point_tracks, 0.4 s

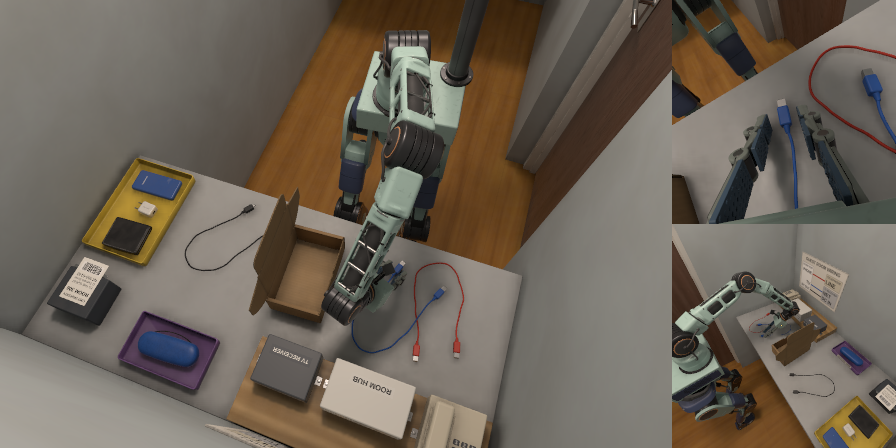R 151 125 1200, 49 -16 85, 75 57 -33, 36. Base. Camera 1173, -3 -44 -90
0: (373.1, 283.0, 1.098)
1: (384.0, 264.2, 1.209)
2: (400.9, 277.0, 1.191)
base: (0.000, 0.000, 0.000)

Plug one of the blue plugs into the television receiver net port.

0: (374.9, 282.8, 1.112)
1: (385.4, 264.2, 1.224)
2: (402.1, 276.8, 1.206)
